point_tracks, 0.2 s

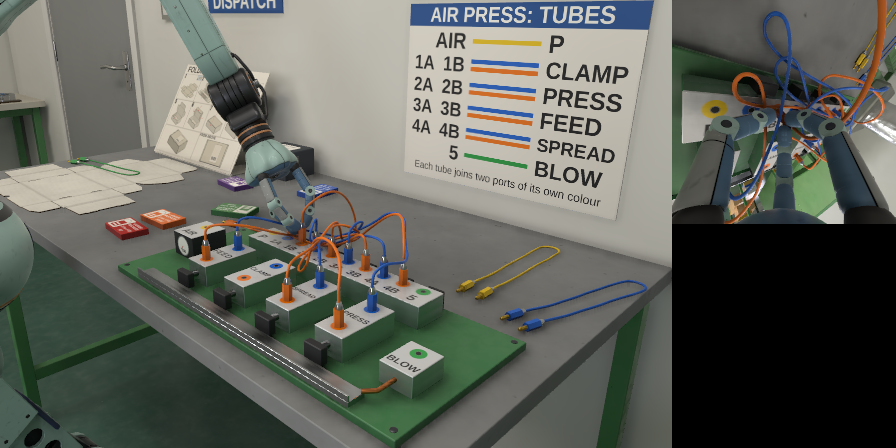R -65 -2 997, 44 89 -9, 48 -33 -81, 11, tips 0 -19 147, 10 4 146, -10 6 145. Base. Camera 406, 0 -94 -34
0: (266.3, 160.0, 1.009)
1: (292.9, 224.8, 1.010)
2: (300.7, 218.8, 0.985)
3: (0.000, -0.019, 0.147)
4: (0.010, 0.004, 0.146)
5: (-0.010, 0.006, 0.145)
base: (0.000, 0.000, 0.000)

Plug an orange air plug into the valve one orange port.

0: (266.3, 165.3, 1.012)
1: (293.8, 229.0, 1.010)
2: (298.8, 225.3, 0.994)
4: (-0.001, 0.000, 0.140)
5: (0.001, 0.002, 0.140)
